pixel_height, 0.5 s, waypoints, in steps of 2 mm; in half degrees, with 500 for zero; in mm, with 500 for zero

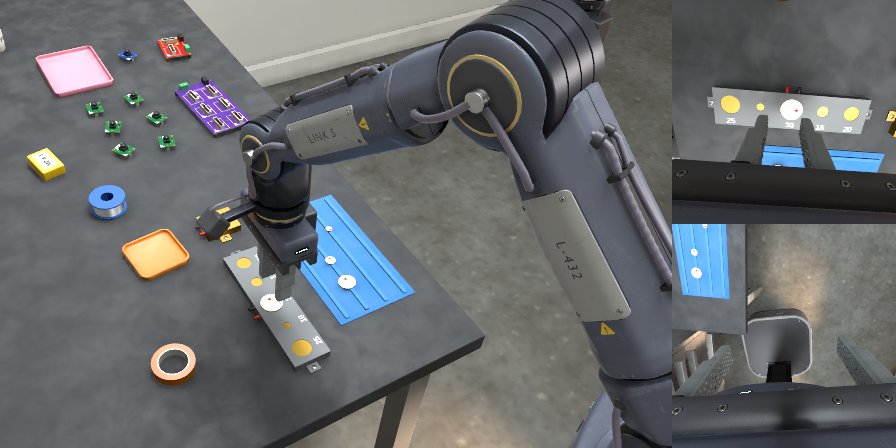R 294 471 744, 0 100 0, 74 0 67, 110. L -21 692 606, -1 100 0, -52 0 85, 33. Camera 1544, 6 70 72, 100 -8 0

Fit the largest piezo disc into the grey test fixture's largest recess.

R543088537500500500500 L298267452501500500577
